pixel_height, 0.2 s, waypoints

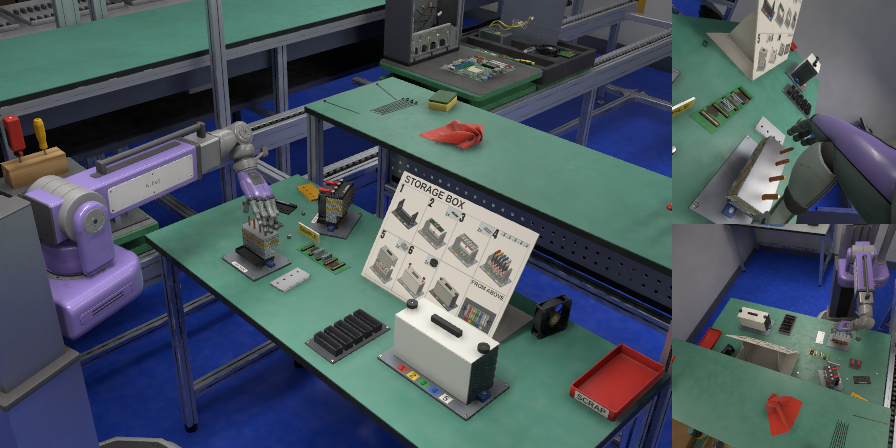R -203 1037 1742, -12 99 -8, 66 2 -76, 93, tips 15 -16 118, 21 109 116, 4 111 120, -13 112 116, -28 107 94. Base. Camera 1165, 0 52 86, 100 0 0

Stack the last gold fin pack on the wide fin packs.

R259213144499500500500t500499500i500500500m500500500r500500500l499500499 B500500500
